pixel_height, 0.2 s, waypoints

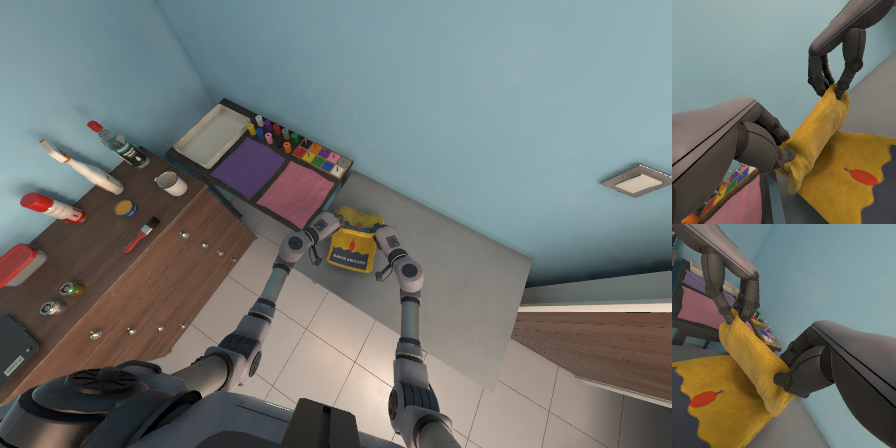R 145 797 265, -16 88 44, -28 -47 84, 2, tips 16 42 123, 21 59 127, 5 58 126, -11 50 122, -29 50 110. L 10 797 298, 34 88 32, -64 47 -60, 1, tips 17 -42 124, 21 -59 127, 5 -57 126, -11 -50 122, -29 -50 109. Base. Camera 991, 0 93 36, 100 0 0

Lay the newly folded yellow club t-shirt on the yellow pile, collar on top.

R374237189499501500498t501517493i499484494m500492496r500499500l500501500 L337228188499499501499t500483493i499516494m500508496r500501500l500499500 B501500500
